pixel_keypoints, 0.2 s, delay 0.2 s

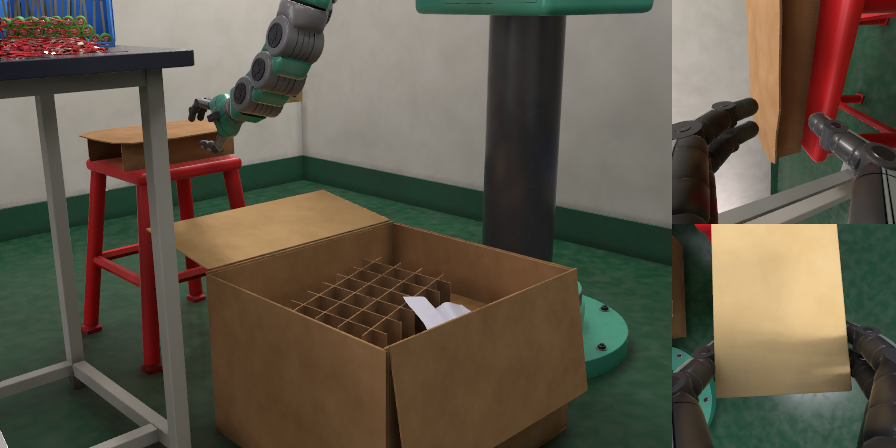R -148 -367 2158, -37 93 -7, -63 -20 75, 92, tips 0 -57 146, 12 52 147, -12 52 147. L -301 -210 1762, -61 18 77, 27 96 -2, 44, tips 0 31 145, 12 -30 146, -12 -31 146. Camera 815, -2 -96 -27

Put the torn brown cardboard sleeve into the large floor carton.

R462240500455301503435297497t500513501i500488500m500488500 L380344525357382524352350524t500490498i500507499m500507499
